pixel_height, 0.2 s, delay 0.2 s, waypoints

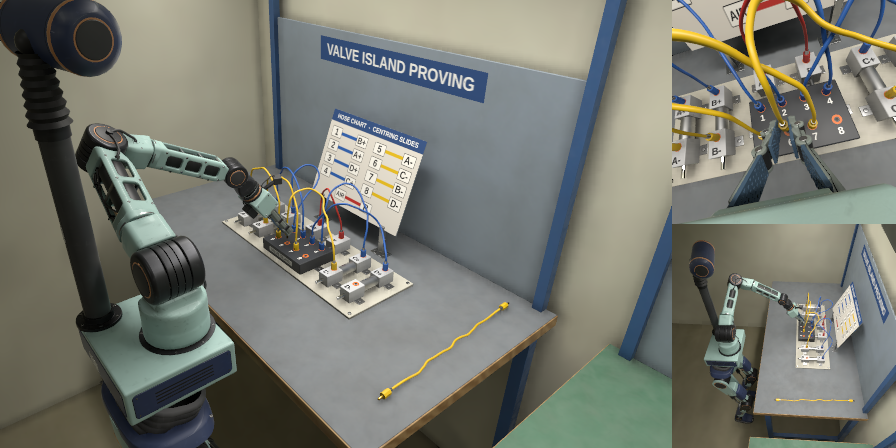R -146 797 1420, 44 81 38, 65 0 -76, 16. Base. Camera 899, 1 48 88, 100 -2 0

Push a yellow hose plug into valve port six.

R284231090500500500484 B500500500
